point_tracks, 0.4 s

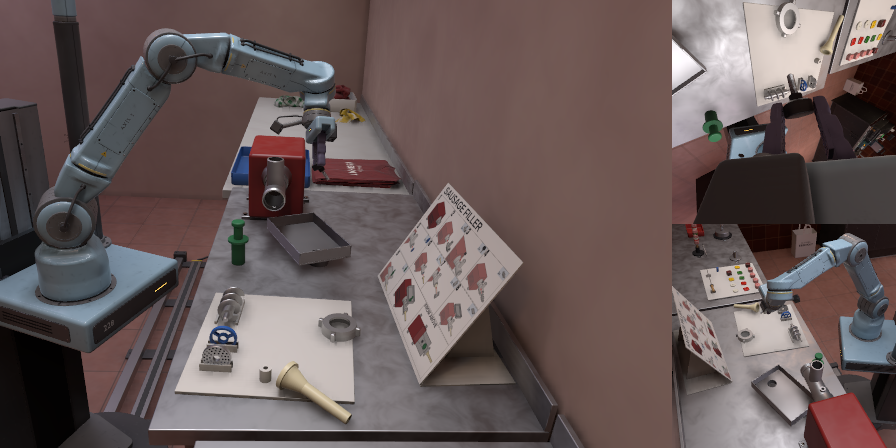R -42 -135 1199, 1 99 -15, 29 -15 -95, 29. Base. Camera 1487, 7 -92 -39
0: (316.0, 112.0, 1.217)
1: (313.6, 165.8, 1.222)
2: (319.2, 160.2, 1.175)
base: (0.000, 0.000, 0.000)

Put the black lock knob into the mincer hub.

0: (293.7, 100.2, 1.319)
1: (294.8, 147.9, 1.308)
2: (300.9, 145.8, 1.295)
base: (0.000, 0.000, -0.001)
